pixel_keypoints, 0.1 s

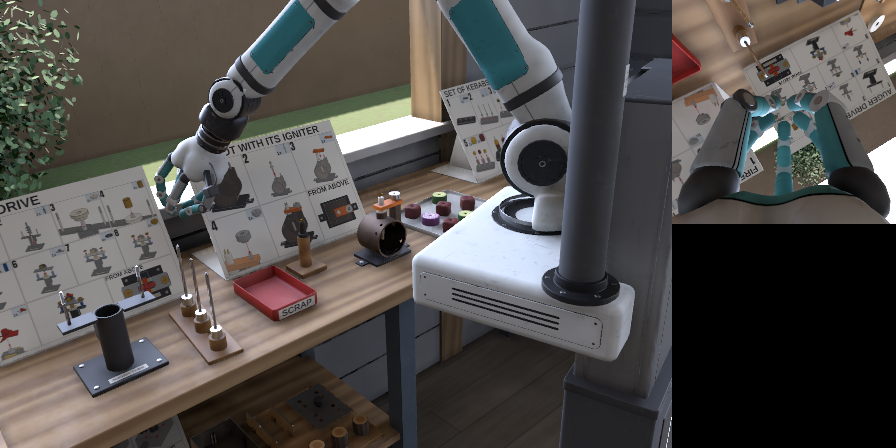R -299 -37 1180, -51 70 49, -70 -67 23, 24, tips 0 -20 147, 19 -6 146, 12 16 147, -11 16 146, -19 -6 146. Base. Camera 665, -7 -92 -40

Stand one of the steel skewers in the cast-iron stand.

R358408514350496512330476512t500500500i500500500m500500500r500500500l500500500 B500500500
